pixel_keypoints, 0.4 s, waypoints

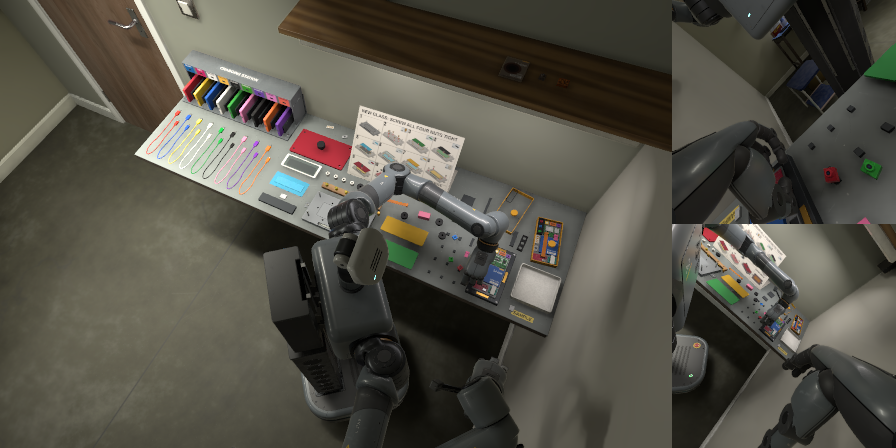R 325 380 1047, 9 67 74, 51 -66 54, 96, tips 17 -13 122, 29 106 123, 6 107 125, -18 107 121. L 457 177 1529, 19 53 83, 49 -78 39, 8, tips 18 -29 107, 26 -64 108, 6 -44 73, -13 -40 65. Base. Camera 2304, -8 -47 -88

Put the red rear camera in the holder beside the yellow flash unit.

R648711500t500500500i500500500r500500500 L631543515629559517622570517t499502501i500498501m500500501r500500502 B500500500
